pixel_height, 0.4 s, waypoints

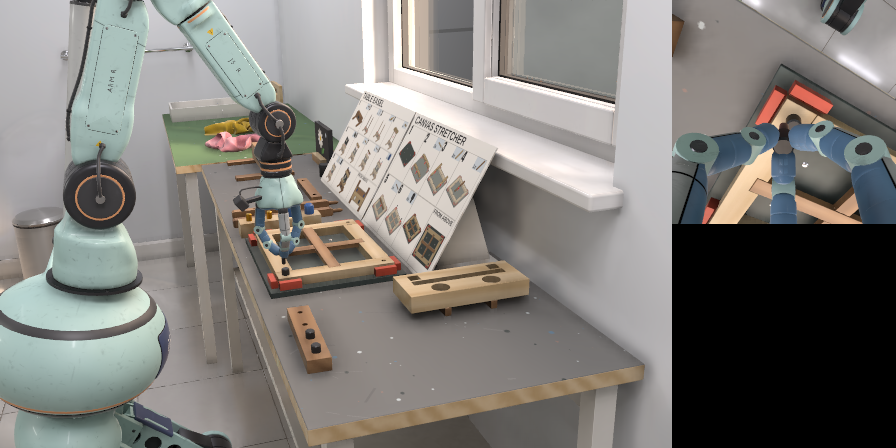R -126 494 1325, 1 100 -1, -26 1 97, 9, tips 0 -13 145, 10 7 145, -11 6 145. Base. Camera 585, -1 32 95, 100 5 0

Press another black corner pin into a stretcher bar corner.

R273232090502500500512t500525484i472481475m530483475 B500500500
